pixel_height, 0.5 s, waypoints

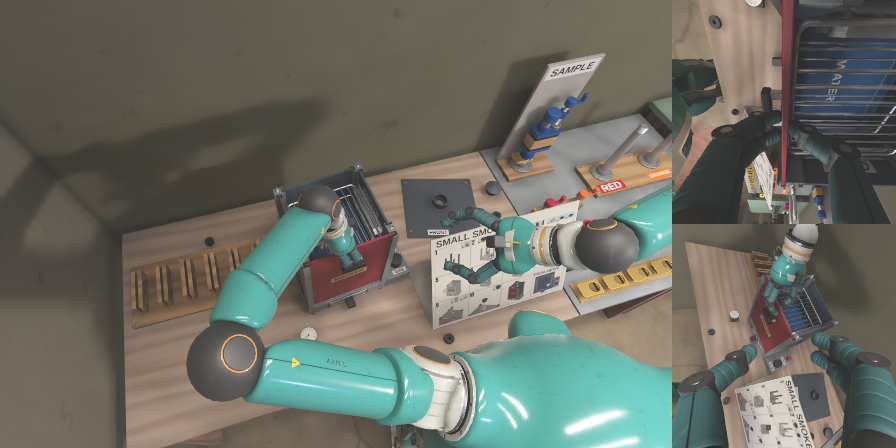R 213 627 328, -66 66 36, 2 -46 89, 60, tips 0 -39 146, 12 38 146, -12 38 147. L 37 798 397, 26 96 10, -34 0 94, 3, tips 0 12 145, 12 -9 147, -12 -8 147. Base. Camera 1109, 1 86 51, 100 -1 0

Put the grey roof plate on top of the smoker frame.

R451243482500500500501t500500500i500500500m500500500 L349251309500500500517t500508500i500492500m500491500 B500500500
